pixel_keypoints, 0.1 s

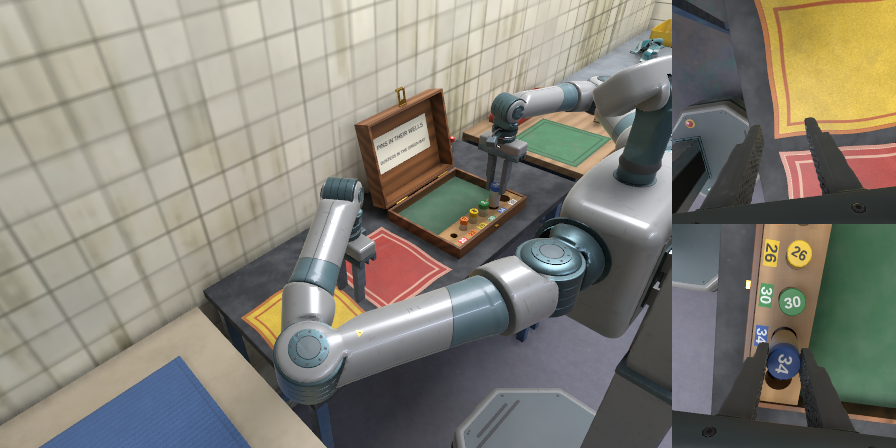R 489 -112 1435, 8 79 61, -66 -41 62, 33. L 34 150 1068, 9 79 61, -67 -41 62, 46. Base. Camera 933, -8 -79 -61

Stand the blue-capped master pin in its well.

R662399506663454508651445503 L510537500 B500500500
